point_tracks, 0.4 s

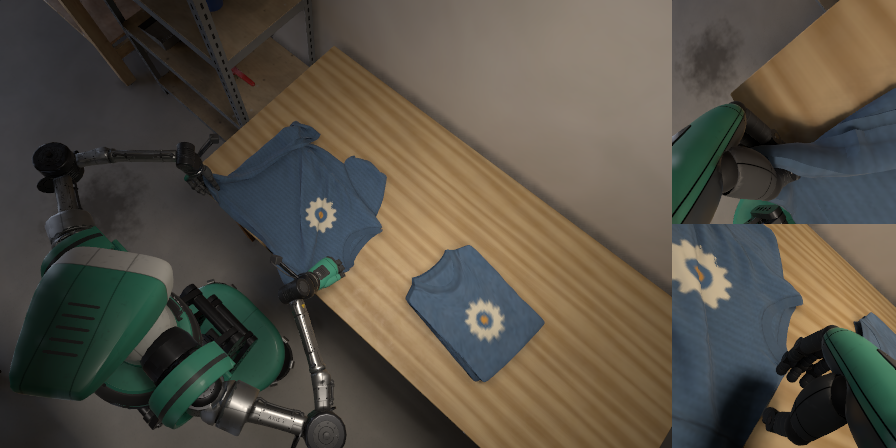R -36 149 1215, 2 29 96, 74 -64 18, 36, tips 15 21 124, 21 73 125, 4 73 125, -12 73 121, -28 75 109. L -408 -126 1348, 39 60 69, 63 37 -68, 0, tips 18 -41 124, 22 -53 127, 4 -47 125, -12 -47 122, -28 -49 109. Base. Camera 2077, 0 -31 -95
0: (321.3, 264.4, 1.100)
1: (316.2, 278.1, 1.210)
2: (330.1, 265.8, 1.220)
3: (0.015, 0.021, 0.124)
4: (0.021, 0.073, 0.125)
5: (0.004, 0.073, 0.125)
6: (-0.012, 0.073, 0.121)
7: (-0.028, 0.075, 0.109)
10: (191.3, 160.6, 1.264)
11: (215.5, 186.7, 1.341)
12: (213.0, 184.9, 1.354)
13: (0.018, -0.041, 0.124)
14: (0.022, -0.053, 0.127)
15: (0.004, -0.047, 0.125)
16: (-0.012, -0.047, 0.122)
17: (-0.028, -0.049, 0.109)
base: (0.000, 0.000, 0.000)

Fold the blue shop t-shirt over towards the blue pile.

0: (321.7, 264.5, 1.102)
1: (316.7, 278.1, 1.212)
2: (330.6, 265.9, 1.222)
10: (191.3, 160.6, 1.264)
11: (215.4, 186.7, 1.341)
12: (212.9, 184.9, 1.354)
13: (0.022, -0.086, 0.096)
14: (0.018, -0.023, 0.111)
15: (0.005, -0.036, 0.118)
